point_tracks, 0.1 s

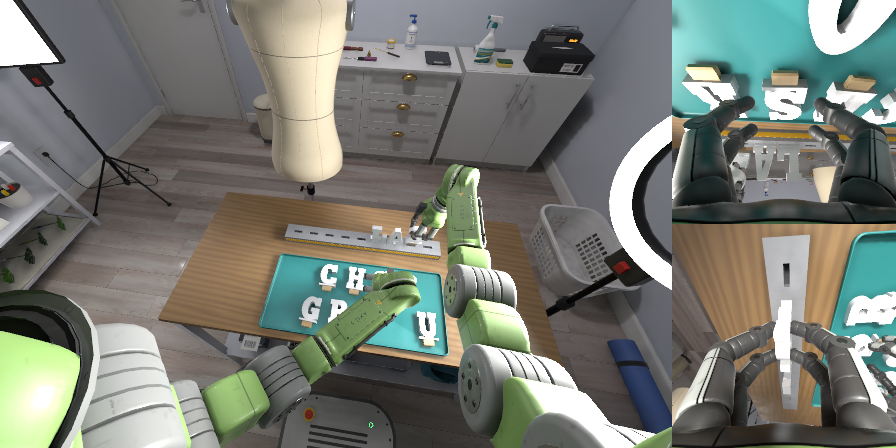R 272 22 887, -16 50 85, -17 83 -53, 9, tips 18 -13 145, 18 12 146, -18 12 146, -18 -13 145. L 151 187 844, 4 15 99, -100 -7 5, 65, tips 19 41 146, 18 -40 147, -18 -40 146, -18 39 146. Base. Camera 838, 0 -61 -79
0: (434.6, 209.7, 0.785)
1: (417.3, 225.9, 0.894)
2: (417.3, 233.3, 0.879)
3: (0.018, -0.013, 0.145)
4: (0.018, 0.012, 0.146)
5: (-0.018, 0.012, 0.146)
6: (-0.018, -0.013, 0.145)
10: (388.8, 285.3, 0.726)
11: (369.3, 281.2, 0.846)
12: (396.4, 283.5, 0.842)
13: (0.019, 0.041, 0.146)
14: (0.018, -0.040, 0.147)
15: (-0.018, -0.040, 0.146)
16: (-0.018, 0.039, 0.146)
base: (0.000, 0.000, 0.000)

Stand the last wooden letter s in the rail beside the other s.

0: (432.9, 210.2, 0.789)
1: (416.0, 227.2, 0.897)
2: (415.9, 232.3, 0.886)
3: (0.018, 0.019, 0.125)
4: (0.018, -0.033, 0.112)
5: (-0.018, -0.032, 0.113)
6: (-0.018, 0.029, 0.115)
10: (388.6, 284.7, 0.730)
11: (369.1, 282.1, 0.850)
12: (396.1, 284.2, 0.846)
13: (0.019, 0.040, 0.146)
14: (0.018, -0.041, 0.146)
